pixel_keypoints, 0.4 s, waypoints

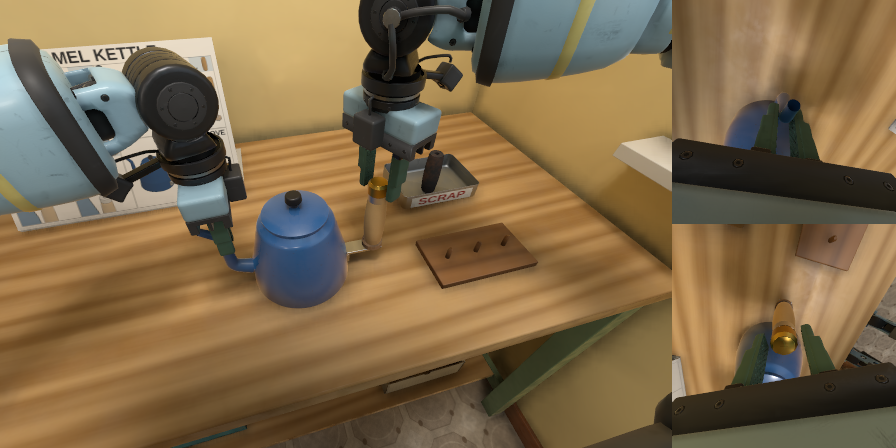R 62 -57 443, 0 71 71, 68 52 -52, 40. L -158 24 445, 0 71 70, -31 -67 68, 14. Camera 1232, 0 -71 -71

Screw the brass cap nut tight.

R553313496521438463563438534 L363418499388512496389534503
